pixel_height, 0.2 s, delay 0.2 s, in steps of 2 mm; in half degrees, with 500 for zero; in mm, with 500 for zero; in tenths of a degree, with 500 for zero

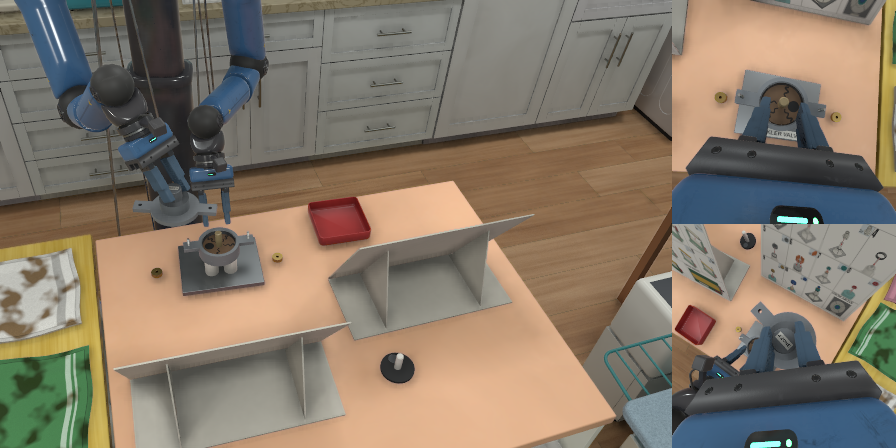R -249 835 935, 47 82 -31, -55 0 -84, 31. L -197 1035 1067, 14 82 -55, -97 0 -25, 38. Base. Camera 2040, 5 69 72, 100 -8 0

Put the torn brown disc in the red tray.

R173189603500500500469 L217228494 B500500500
